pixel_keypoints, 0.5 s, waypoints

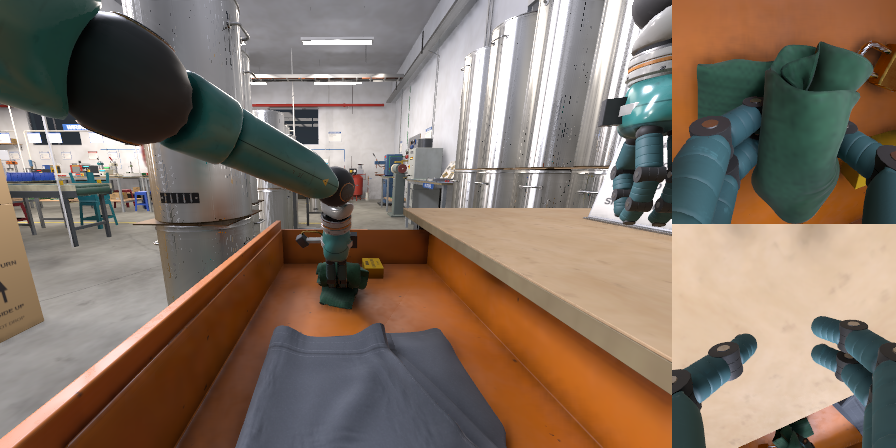R 373 -20 310, 1 98 20, -53 17 -83, 40, tips 0 -29 145, 12 28 146, -12 28 147. L 5 132 570, 3 85 53, 8 -53 84, 10, tips 0 27 144, 12 -1 145, -12 0 146. Base. Head 0 12. Camera 919, 0 -98 -21

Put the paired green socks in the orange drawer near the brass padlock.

R818322500785471494806480506t500500500i500500500m500499500 L500518494503560550499612427t500531500i500452502m500445500 B500500500
